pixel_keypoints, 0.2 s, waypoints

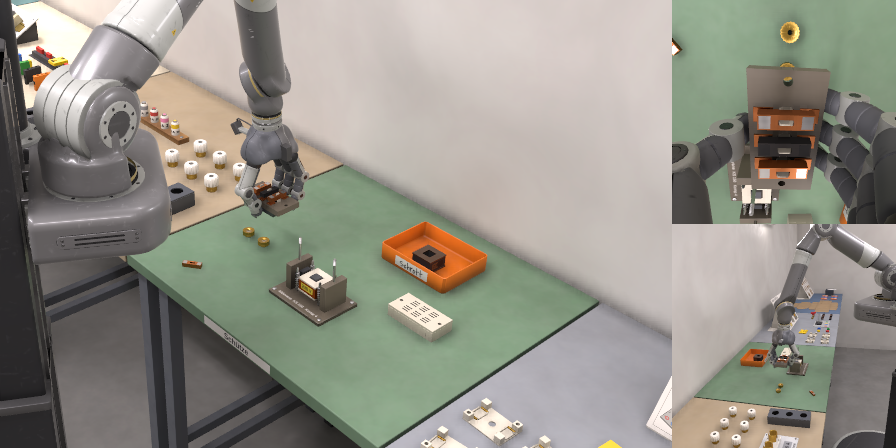R -137 -49 1979, -1 83 55, 72 -38 58, 47, tips 0 -37 176, 30 33 178, 0 33 178, -30 33 178. Base. Camera 1123, 4 -85 -52

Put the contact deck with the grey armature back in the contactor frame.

R463401447453489450473475447t500518495i500490498m500489498r500492498 B500500500
